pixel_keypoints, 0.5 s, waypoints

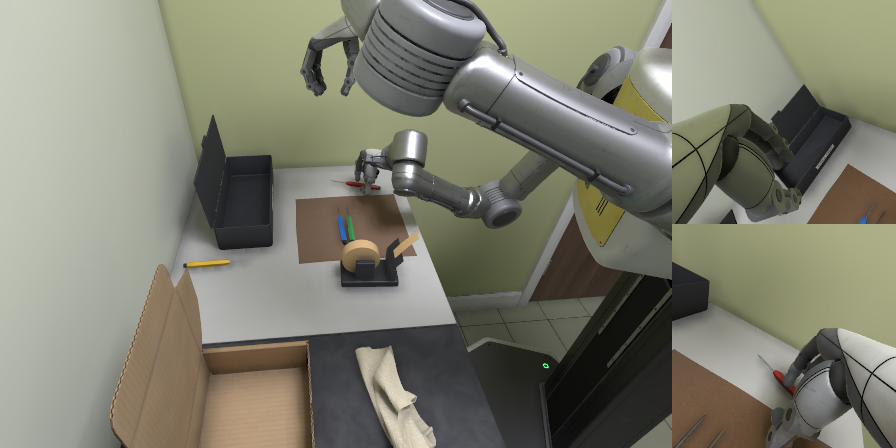R 66 -107 1089, -30 69 66, -22 -73 65, 16, tips 16 28 123, 17 73 124, 7 47 80, -11 44 71. L -6 -276 797, -1 76 64, 96 18 -20, 32, tips 15 -27 134, 25 -75 135, 6 -75 135, -11 -75 131. Base. Camera 1464, 1 -76 -65

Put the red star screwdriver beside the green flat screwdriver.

R542376536523432530527420538t500500500i500500500m500500500r500500499 L497197500509297500484292500t500501500i500500500m500499500r500500500 B500500500
